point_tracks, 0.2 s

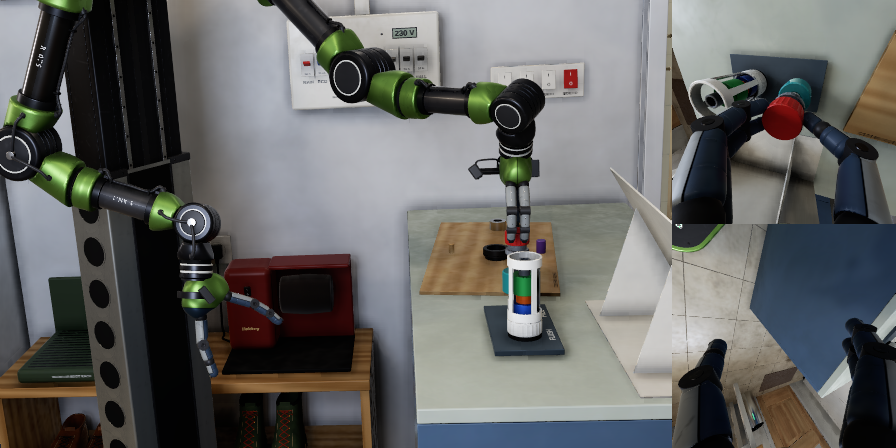R -169 217 1647, 60 78 17, 75 -62 23, 126, tips 0 -75 146, 12 74 147, -12 74 147. L 328 17 1635, 2 100 2, 12 -3 99, 36, tips 0 28 145, 12 -24 146, -12 -26 146. Base. Camera 1500, -5 -97 -26
0: (201.6, 291.2, 1.626)
1: (211.2, 368.1, 1.630)
2: (273.0, 316.2, 1.663)
3: (0.000, -0.075, 0.146)
4: (0.012, 0.074, 0.147)
5: (-0.012, 0.074, 0.147)
10: (514.5, 166.0, 1.632)
11: (514.3, 231.6, 1.663)
12: (516.8, 232.7, 1.607)
13: (0.000, 0.028, 0.145)
14: (0.012, -0.024, 0.146)
15: (-0.012, -0.026, 0.146)
base: (0.000, 0.000, 0.000)

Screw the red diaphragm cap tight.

0: (202.0, 291.3, 1.626)
1: (211.4, 368.2, 1.630)
2: (273.3, 316.3, 1.663)
10: (526.1, 166.3, 1.622)
11: (523.9, 232.2, 1.648)
12: (511.1, 232.1, 1.619)
13: (0.000, 0.014, 0.142)
14: (0.012, -0.016, 0.144)
15: (-0.012, -0.017, 0.144)
